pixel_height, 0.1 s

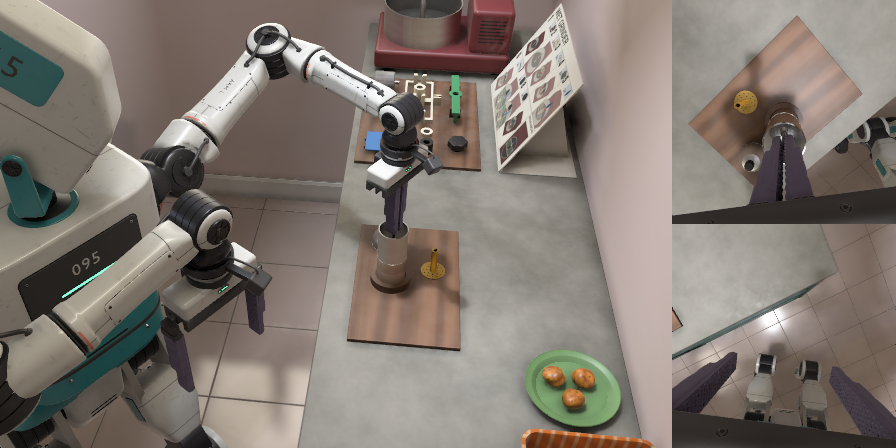R -166 856 685, 0 100 0, -65 0 -76, 128. L 115 960 1085, 0 100 0, -65 0 -76, 5. Base. Camera 1122, 0 66 75, 100 0 0

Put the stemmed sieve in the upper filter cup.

R222351266 L393224161500500500513 B500500500
